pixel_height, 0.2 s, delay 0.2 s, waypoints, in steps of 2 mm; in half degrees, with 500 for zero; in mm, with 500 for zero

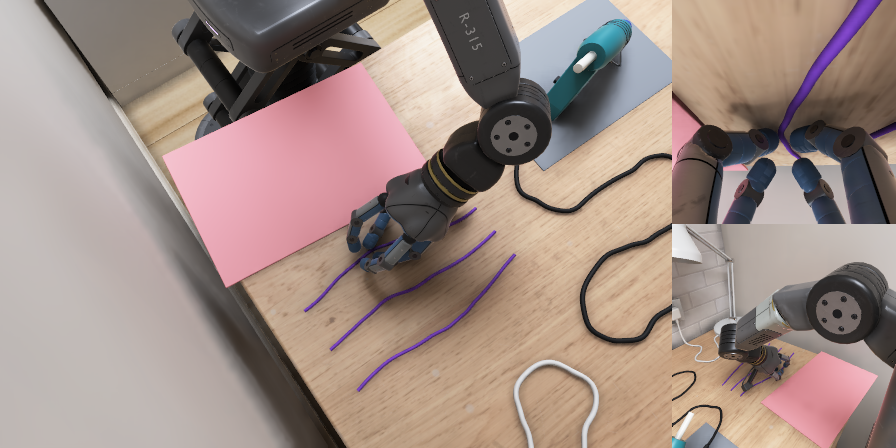R 38 619 174, -56 75 -34, -9 -47 -88, 18, tips 0 -14 122, 15 0 122, 0 17 123, -17 0 123. Camera 1515, 0 95 32, 100 0 0

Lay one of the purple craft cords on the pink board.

R370249445501500500488t500505501i495500501m500491499r509500499
